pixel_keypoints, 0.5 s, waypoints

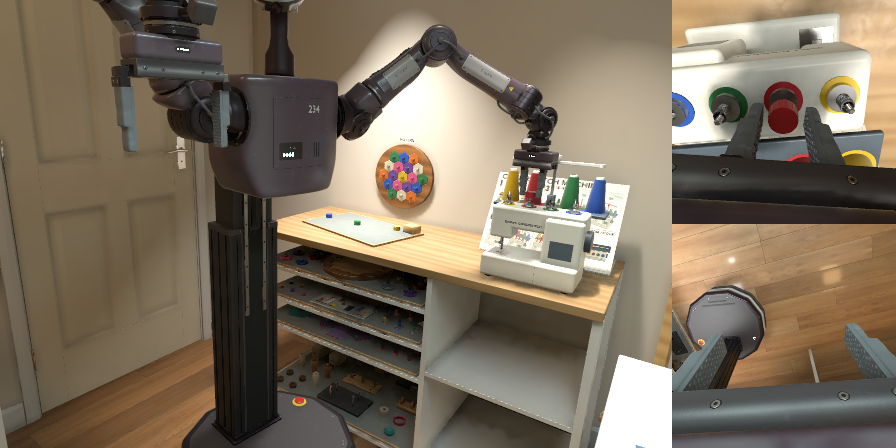R -200 -107 585, -3 97 25, -71 16 -69, 110. L 567 -92 1339, -3 97 25, -68 -20 70, 37. Base. Camera 1251, 3 -97 -25

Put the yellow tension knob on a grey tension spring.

R337223499387371500291376500 L690369510675428508695432512 B500500500
